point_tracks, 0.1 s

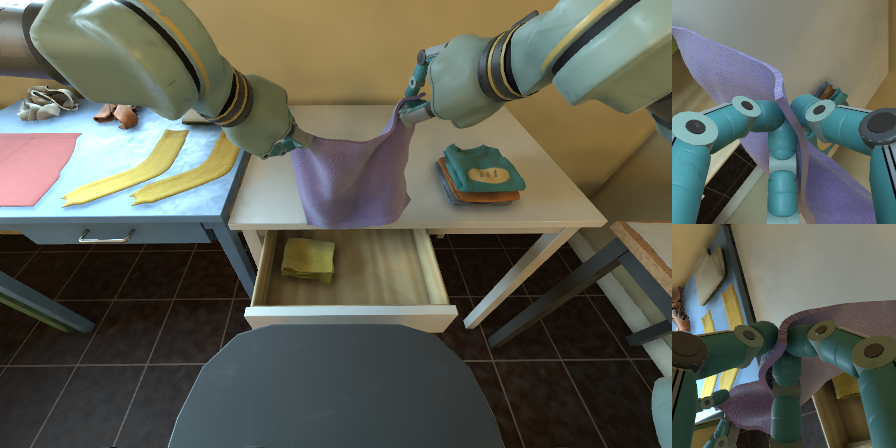R 115 -181 399, -30 -21 93, 20 94 28, 2, tips 0 -12 145, 6 5 143, -5 5 143. L -67 -138 438, 32 -2 95, -13 -99 3, 2, tips 0 13 146, 7 -5 144, -4 -3 143. Base. Head 0 49. Camera 1297, 0 -66 -75
0: (476.2, 77.9, 0.288)
1: (411.7, 93.4, 0.396)
2: (413.4, 108.9, 0.402)
3: (0.000, -0.012, 0.145)
4: (0.006, 0.005, 0.143)
5: (-0.005, 0.005, 0.143)
10: (247.7, 110.5, 0.325)
11: (292.8, 132.0, 0.439)
12: (294.4, 145.1, 0.438)
13: (0.000, 0.013, 0.146)
14: (0.007, -0.005, 0.144)
15: (-0.004, -0.003, 0.143)
base: (0.000, 0.000, 0.000)
head: (0.001, 0.850)

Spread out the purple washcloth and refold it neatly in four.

0: (462.3, 89.0, 0.292)
1: (410.5, 101.4, 0.404)
2: (411.2, 115.6, 0.409)
3: (0.000, -0.003, 0.140)
4: (-0.002, -0.001, 0.138)
5: (0.003, -0.001, 0.137)
10: (244.3, 106.9, 0.314)
11: (283.3, 125.2, 0.431)
12: (284.6, 138.1, 0.432)
13: (0.000, 0.001, 0.140)
14: (-0.004, 0.003, 0.137)
15: (0.005, 0.003, 0.137)
head: (-0.001, 0.850)
